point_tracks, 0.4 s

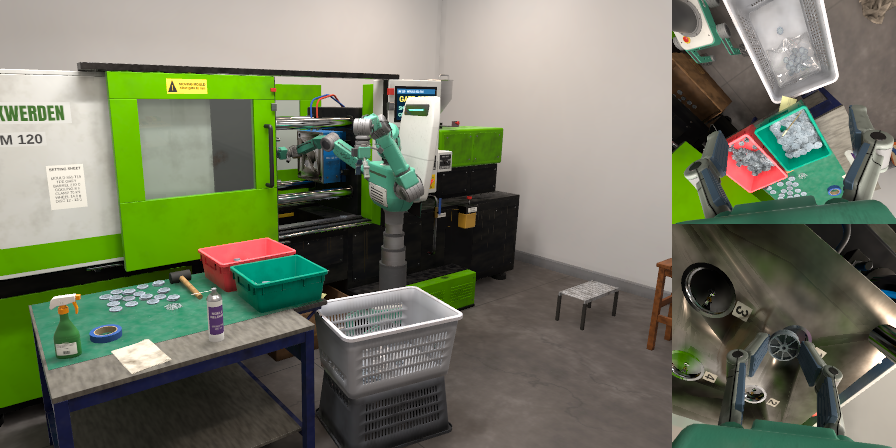R -451 -462 3372, -83 13 -54, 19 -85 -50, 34. L 116 -211 2267, 0 97 23, 25 23 -94, 116. Base. Camera 1548, 0 -97 -23
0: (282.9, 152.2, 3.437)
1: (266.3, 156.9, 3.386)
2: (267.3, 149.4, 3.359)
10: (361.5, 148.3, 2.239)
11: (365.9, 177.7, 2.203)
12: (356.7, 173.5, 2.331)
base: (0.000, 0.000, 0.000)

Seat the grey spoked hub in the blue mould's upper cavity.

0: (281.8, 150.0, 3.427)
1: (265.3, 154.1, 3.373)
2: (266.1, 147.9, 3.351)
10: (361.4, 148.4, 2.238)
11: (365.8, 177.8, 2.203)
12: (356.6, 173.5, 2.331)
